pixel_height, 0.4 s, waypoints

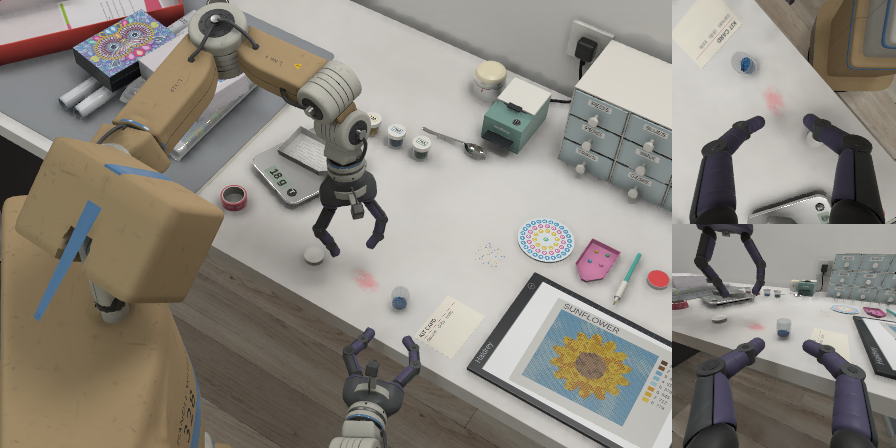R 99 1455 964, 24 12 96, 97 0 -24, 44, tips 0 -31 146, 0 30 147. L 44 1419 1128, 9 97 -22, -97 3 -25, 44, tips 0 31 146, 0 -30 146. Camera 1501, 1 77 64, 100 -1 0

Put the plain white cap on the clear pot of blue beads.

R393318039500500500501t500500500i500500500 L313234063527528507501t500501500i500500500
